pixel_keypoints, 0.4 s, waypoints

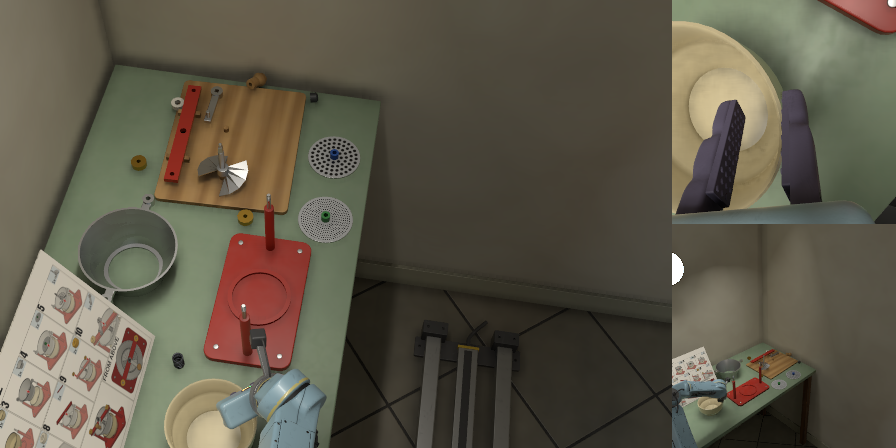R -137 273 1456, -38 6 92, 84 -39 37, 25. Base. Camera 1473, 4 -55 -84

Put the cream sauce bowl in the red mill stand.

R438776516
